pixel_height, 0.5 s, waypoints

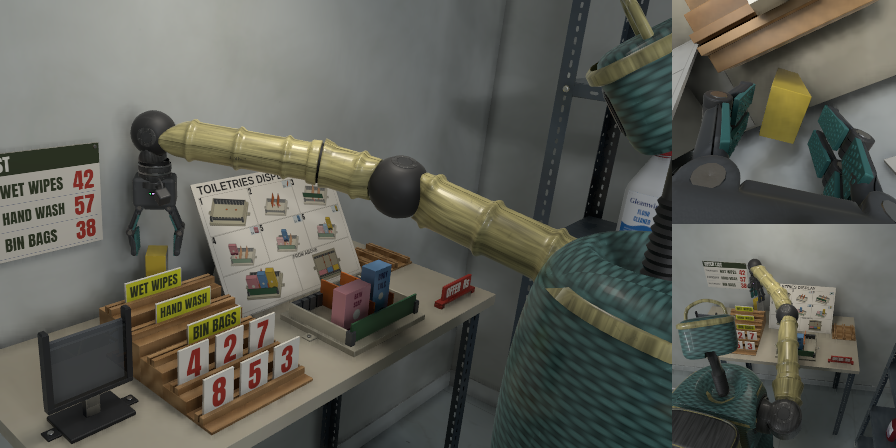R -330 502 1239, 0 100 0, -99 0 -15, 69. Base. Camera 659, 2 33 94, 100 -7 0

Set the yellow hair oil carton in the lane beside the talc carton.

R156256130500500500500
